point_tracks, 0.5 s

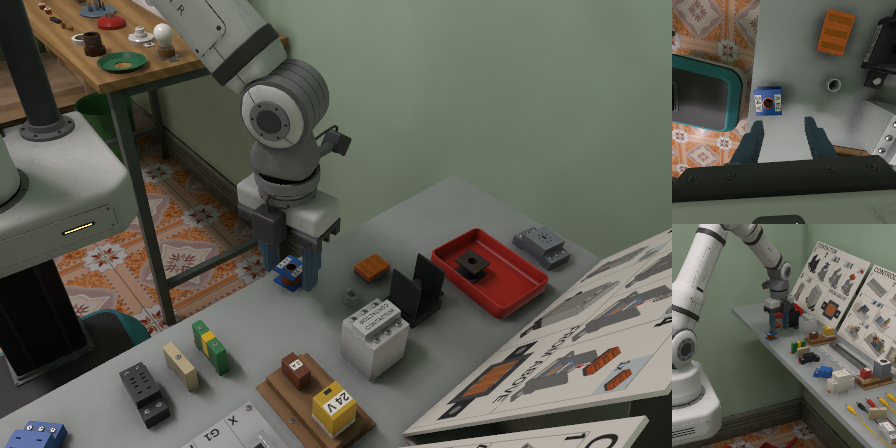R -57 57 640, -4 77 64, 84 37 -40, 50. Camera 502, 4 -77 -63
0: (286.9, 190.2, 0.564)
1: (266.9, 257.6, 0.654)
2: (312.2, 280.2, 0.627)

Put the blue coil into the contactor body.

0: (287.1, 173.9, 0.588)
1: (268.6, 240.4, 0.679)
2: (310.4, 263.2, 0.649)
